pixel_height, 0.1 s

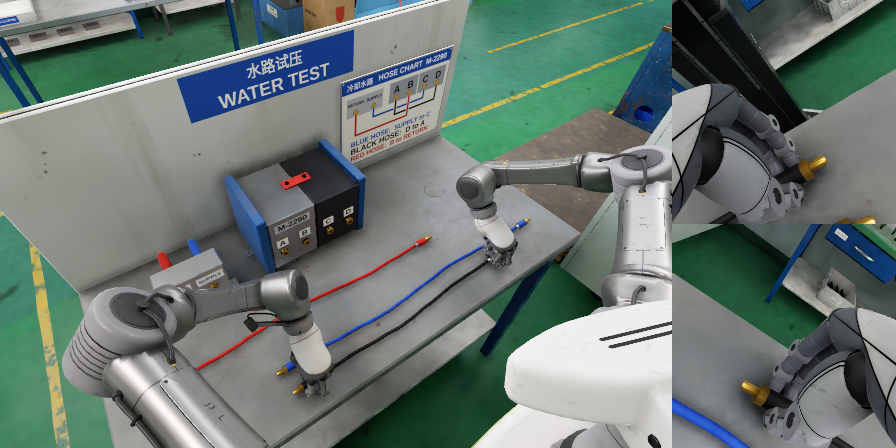R 428 859 654, 5 100 4, 56 0 -83, 12, tips 16 36 134, 26 63 135, 6 64 134, -11 44 66. L -71 858 312, -6 100 -5, -58 0 82, 12, tips 16 -37 133, 26 -64 135, 6 -65 134, -11 -44 64. Base. Camera 876, -1 74 67, 100 1 0

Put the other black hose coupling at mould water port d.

R493251037500498501488t503526490i498487495m500489495r500501497 L307376037501503500488t502477491i498512495m499510496r500499498 B500500500
